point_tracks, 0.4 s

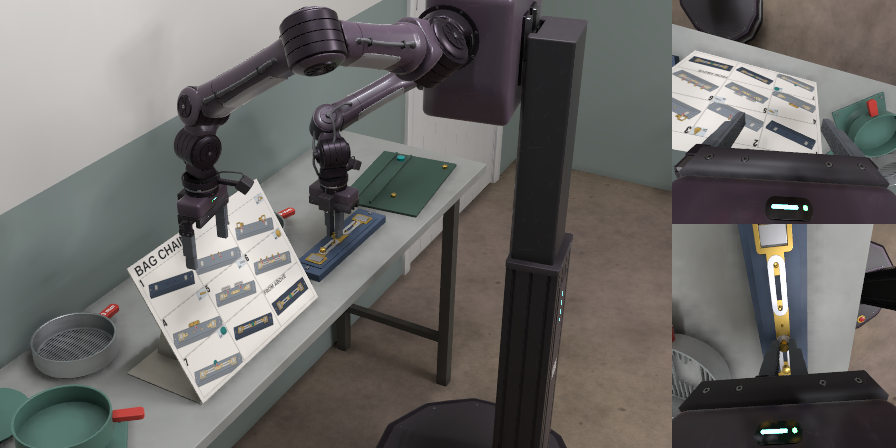R -3 18 2379, 2 87 50, 86 24 -45, 13. L -242 43 1879, 2 87 50, -38 47 -80, 110. Base. Camera 1259, -2 -87 -50
0: (332.6, 186.1, 2.319)
1: (327.8, 228.8, 2.387)
2: (339.6, 232.2, 2.372)
10: (201.0, 189.6, 1.819)
11: (189.5, 263.0, 1.827)
12: (222.5, 229.3, 1.931)
base: (0.000, 0.000, 0.000)

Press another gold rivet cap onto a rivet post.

0: (332.6, 187.1, 2.321)
1: (330.0, 230.5, 2.385)
2: (337.2, 232.6, 2.376)
10: (201.1, 189.7, 1.819)
11: (189.5, 263.1, 1.827)
12: (222.5, 229.5, 1.931)
